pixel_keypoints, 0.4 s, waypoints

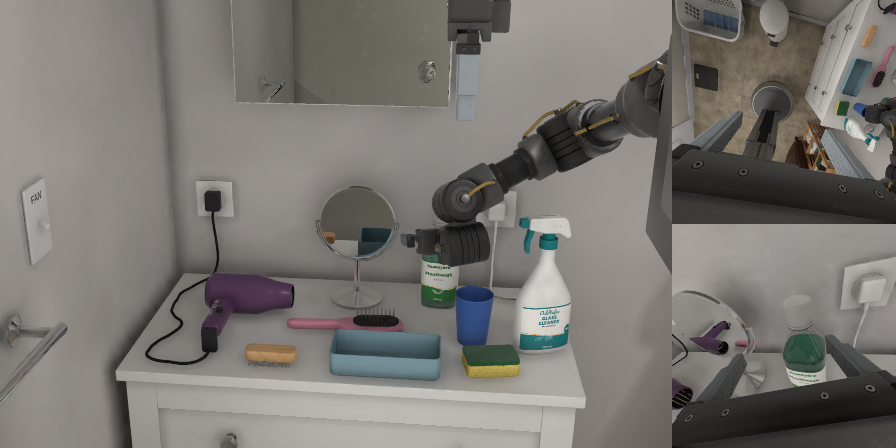R 196 26 1741, -15 -5 99, 99 -6 15, 110. L 150 -147 1012, 0 94 35, 12 -34 93, 110. Camera 800, 0 -94 -35

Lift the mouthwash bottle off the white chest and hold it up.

R608530524573530530632531516 L632154500
